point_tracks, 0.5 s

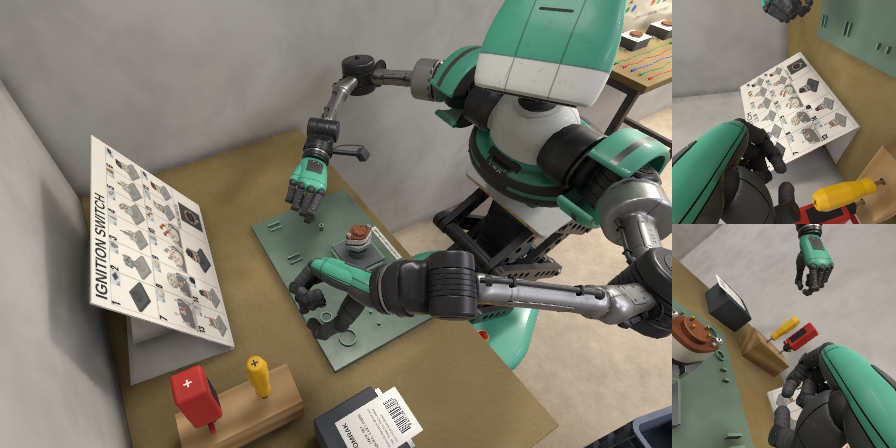R -65 -2 857, -29 93 23, 4 25 -97, 2, tips 17 34 107, 18 59 108, 6 43 74, -10 40 66, -21 39 59. L -48 134 554, -69 68 24, 45 67 -59, 3, tips 18 -34 107, 18 -60 108, 6 -43 74, -10 -40 66, -21 -39 60. Base. Camera 745, 0 -67 -74
0: (320.2, 168.0, 0.829)
1: (304.8, 220.6, 0.867)
2: (304.5, 223.1, 0.846)
3: (0.017, 0.034, 0.107)
4: (0.018, 0.059, 0.108)
5: (0.006, 0.043, 0.074)
6: (-0.010, 0.040, 0.066)
7: (-0.021, 0.039, 0.059)
10: (362.1, 262.8, 0.524)
11: (304.0, 326.3, 0.547)
12: (297.5, 313.0, 0.560)
13: (0.018, -0.034, 0.107)
14: (0.018, -0.060, 0.108)
15: (0.006, -0.043, 0.074)
16: (-0.010, -0.040, 0.066)
17: (-0.021, -0.039, 0.060)
base: (0.000, 0.000, 0.000)

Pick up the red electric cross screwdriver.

0: (332.2, 163.0, 0.839)
1: (316.6, 215.3, 0.877)
2: (316.6, 217.7, 0.856)
6: (-0.010, 0.040, 0.067)
7: (-0.021, 0.039, 0.060)
10: (362.1, 262.6, 0.524)
11: (304.1, 326.2, 0.547)
12: (297.5, 312.7, 0.560)
13: (0.018, -0.033, 0.107)
14: (0.018, -0.059, 0.108)
16: (-0.011, -0.040, 0.066)
17: (-0.021, -0.039, 0.059)
base: (0.028, 0.000, 0.000)
